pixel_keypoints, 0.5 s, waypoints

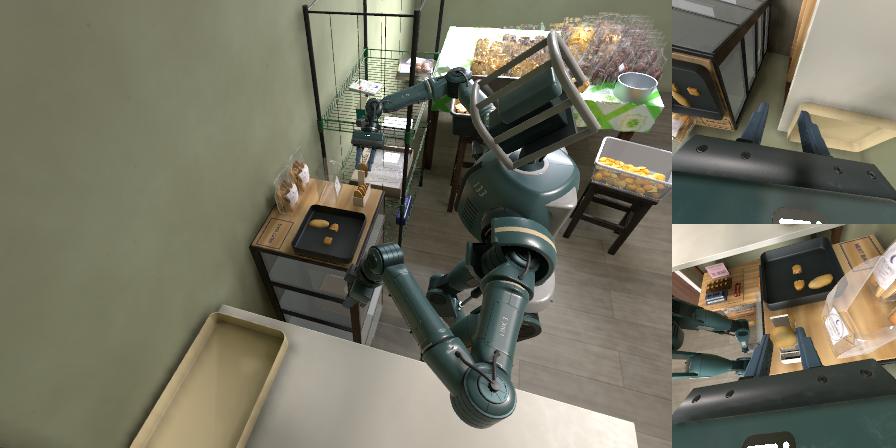R 97 -202 1329, -18 98 1, -95 -18 25, 33. L 37 180 948, -31 52 79, -34 72 -61, 42. Base. Camera 1874, -8 -67 -74

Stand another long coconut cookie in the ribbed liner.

R535372503533423509522420508 L532576500 B500500500
